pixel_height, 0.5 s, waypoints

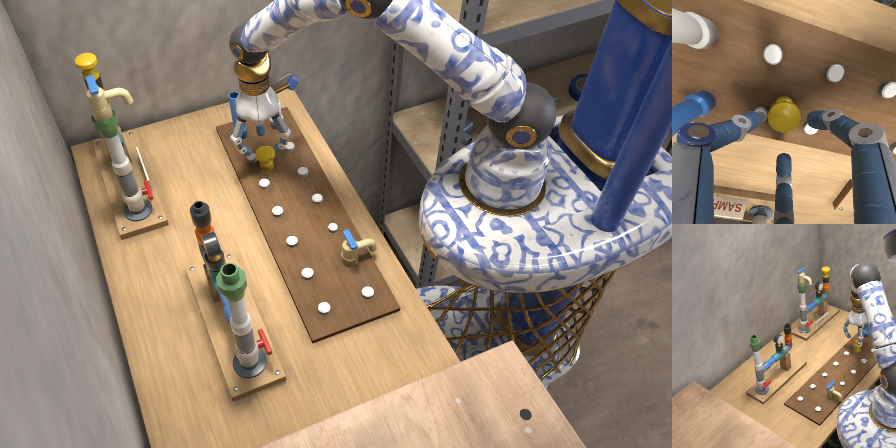R -164 1002 1037, 0 100 -1, 15 -1 -99, 55, tips 0 -36 146, 31 18 147, -31 18 146. Base. Camera 1091, 0 78 63, 100 0 0

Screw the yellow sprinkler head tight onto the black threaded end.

R263151057500501500501i500501500m500500500 B500500500
